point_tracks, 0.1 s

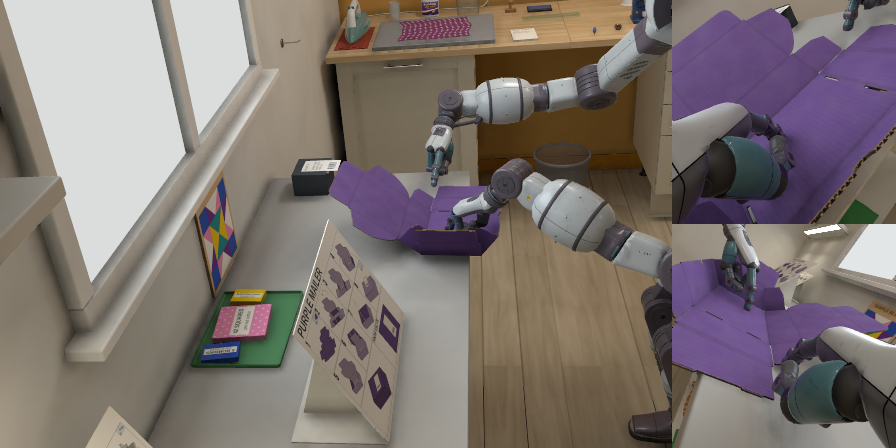R 312 -137 2472, -6 98 19, -47 14 -87, 0, tips 44 96 118, 40 136 150, 7 50 80. L 362 47 2130, 9 86 51, 85 20 -48, 0, tips 45 -96 117, 40 -137 150, 7 -50 80. Base. Camera 1941, -11 -87 -48
0: (439.9, 139.5, 2.450)
1: (437.8, 178.2, 2.481)
2: (435.4, 178.8, 2.463)
3: (0.044, 0.096, 0.118)
4: (0.040, 0.136, 0.150)
5: (0.007, 0.050, 0.080)
10: (471.2, 201.4, 2.069)
11: (475.1, 241.6, 2.125)
12: (468.0, 240.0, 2.135)
13: (0.045, -0.096, 0.117)
14: (0.040, -0.137, 0.150)
15: (0.007, -0.050, 0.080)
base: (0.000, 0.000, 0.000)

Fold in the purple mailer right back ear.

0: (427.1, 143.5, 2.458)
1: (425.3, 182.0, 2.490)
2: (422.9, 182.6, 2.473)
3: (0.044, 0.095, 0.118)
4: (0.041, 0.135, 0.150)
10: (469.4, 204.8, 2.078)
11: (475.6, 245.2, 2.129)
12: (468.6, 244.0, 2.139)
13: (0.045, -0.096, 0.118)
14: (0.039, -0.132, 0.152)
